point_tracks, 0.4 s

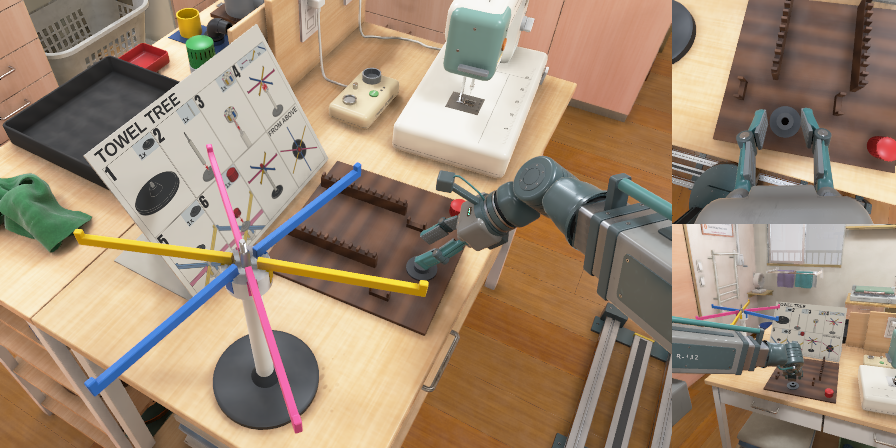R 153 40 964, -62 40 68, 25 -72 65, 44. Camera 808, 0 -67 -74
0: (485.2, 218.0, 0.882)
1: (424.6, 261.7, 0.943)
2: (430.4, 233.0, 0.984)

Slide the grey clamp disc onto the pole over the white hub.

0: (479.6, 227.7, 0.900)
1: (420.5, 269.9, 0.961)
2: (426.3, 241.4, 1.002)
